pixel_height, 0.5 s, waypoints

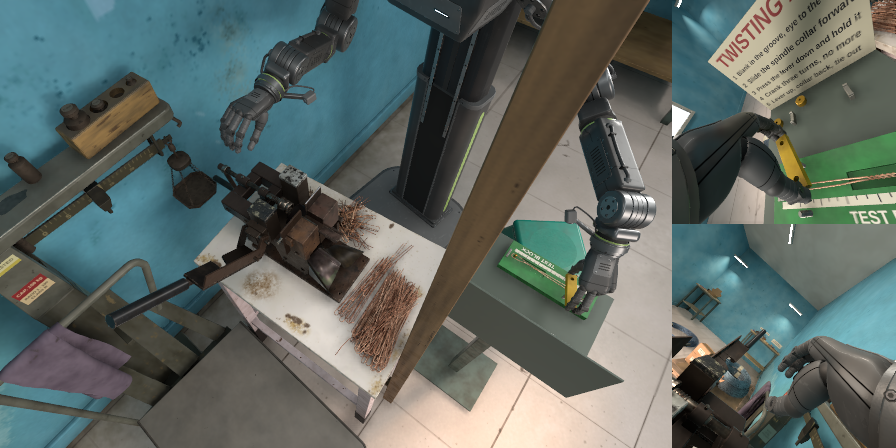R -201 639 556, -35 74 -57, -39 -67 -64, 35, tips 12 15 105, 18 63 106, 3 63 105, -10 64 102, -23 65 92. L 487 827 312, 1 100 0, 28 0 96, 72, tips 13 1 105, 20 -82 105, 6 -83 106, -8 -35 47, -18 -35 43. Base. Camera 925, -2 87 50, 100 2 0

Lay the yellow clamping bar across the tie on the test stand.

R243145285500500500501t500499500i500501500m500500500r500500500l500500500 L577281096499544501485t500486501i499510502m500505500r500500500l500500500 B500500500
